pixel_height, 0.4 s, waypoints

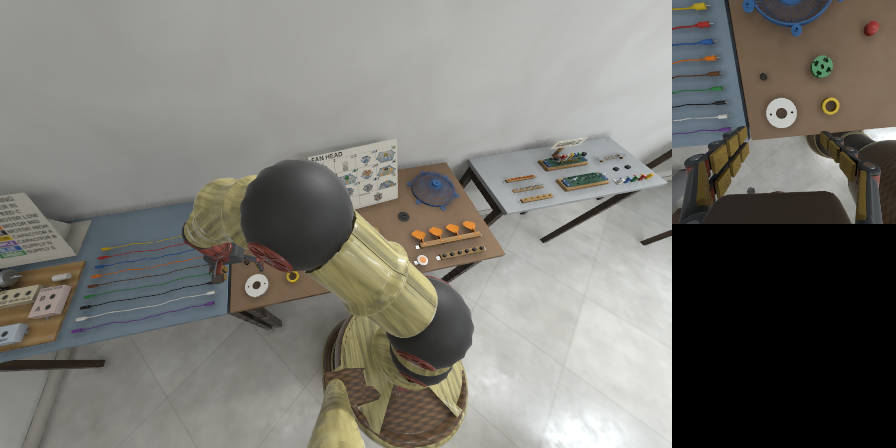R -316 744 259, 0 100 0, 99 0 15, 110. Base. Camera 940, 0 86 52, 100 0 0

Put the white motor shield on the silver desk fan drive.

R251279097 B500500500
